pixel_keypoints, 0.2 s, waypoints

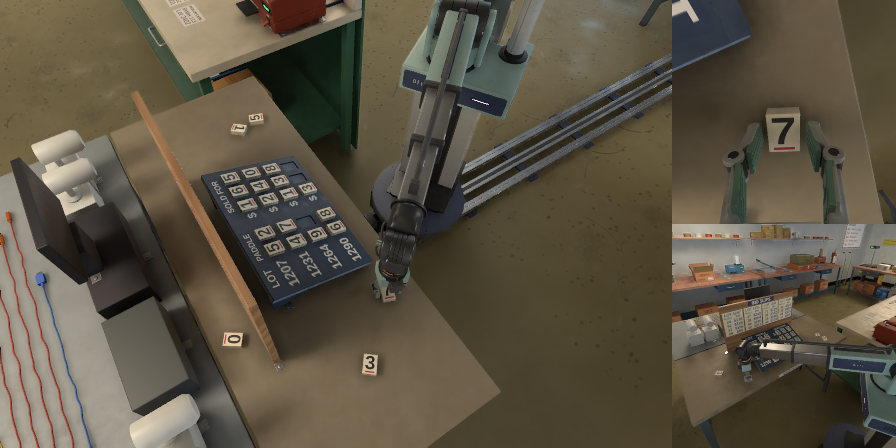R 136 172 1157, 1 52 85, 98 -17 10, 46. Base. Camera 1100, 0 -53 -85

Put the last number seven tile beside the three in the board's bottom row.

R555568501545598503555596500 B500500500
